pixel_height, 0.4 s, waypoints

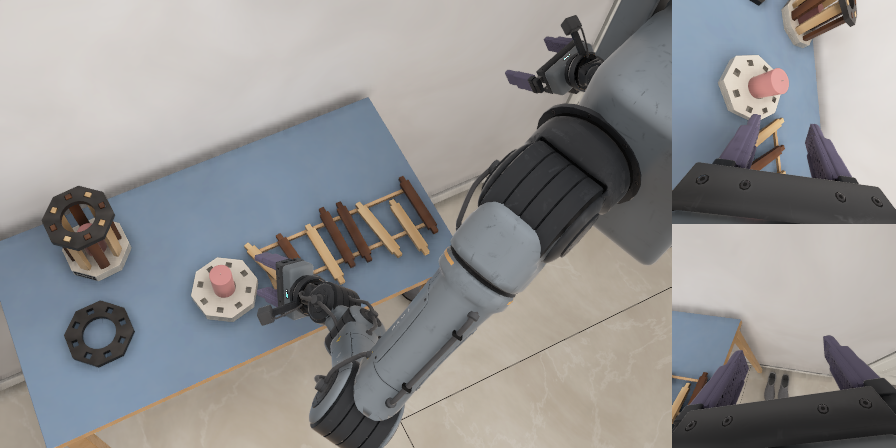R 396 1206 950, -44 62 65, 75 -15 65, 94. L -106 1358 569, -60 61 52, -5 -67 74, 57. Base. Camera 1493, 2 90 45, 100 -2 0

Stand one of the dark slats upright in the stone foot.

R531060287 L279271141540466462500 B500500500
